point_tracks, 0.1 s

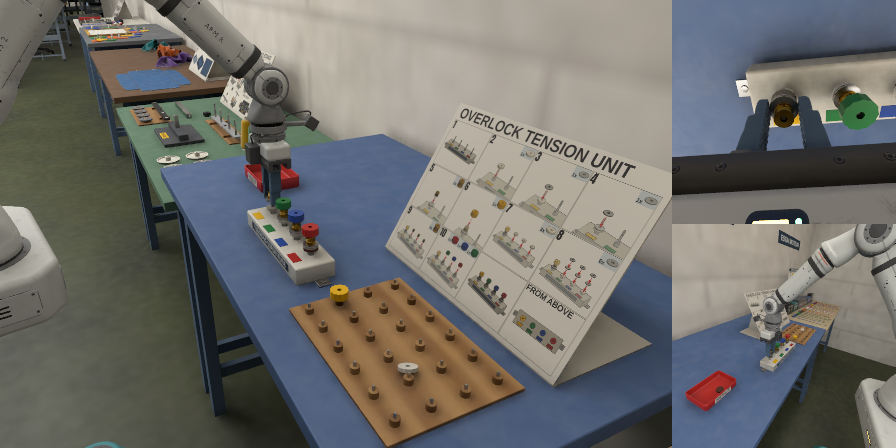R -129 -57 1081, 0 90 44, 44 40 -81, 27. Camera 497, -1 -90 -44
0: (268.0, 137.5, 1.028)
1: (267.2, 190.8, 1.100)
2: (275.2, 199.0, 1.062)

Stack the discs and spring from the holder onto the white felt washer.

0: (267.9, 143.1, 1.033)
1: (267.6, 196.3, 1.103)
2: (274.6, 203.6, 1.069)
